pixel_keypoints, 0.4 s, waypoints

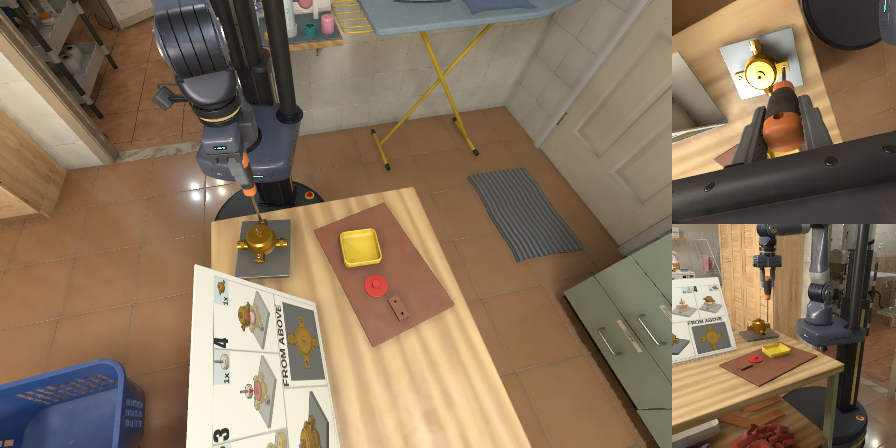R -171 -99 557, 1 54 84, -10 -84 53, 31. Base. Camera 1507, 0 -54 -84

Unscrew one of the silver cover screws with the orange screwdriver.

R385334499396426510416409488 B500500500
